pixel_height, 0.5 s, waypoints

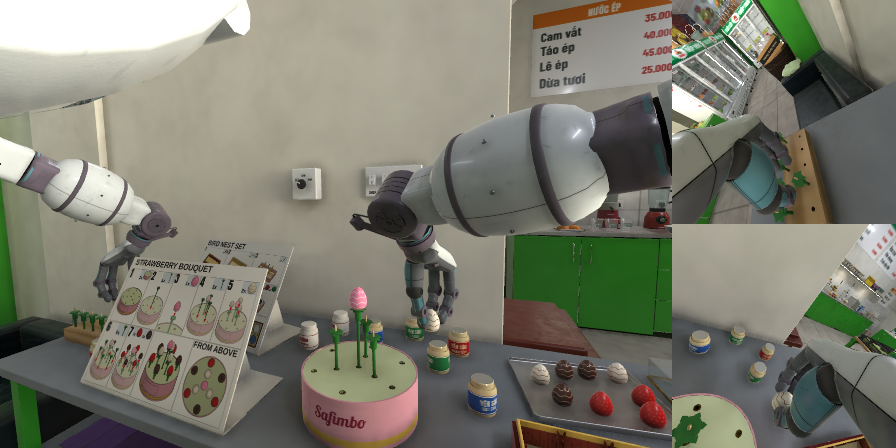R 176 237 610, 0 100 3, 77 -2 63, 21, tips 21 36 153, 34 76 154, 9 79 154. L -649 284 942, -1 99 -17, 99 -1 -12, 31, tips 21 -32 153, 34 -84 155, 9 -84 155. Base. Camera 417, 0 9 100, 100 2 0

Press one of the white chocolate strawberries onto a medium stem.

R380306212498500502485t502514496i499493498m499494497 L119294132500500500499t500500500i500500500m500500500 B500500500
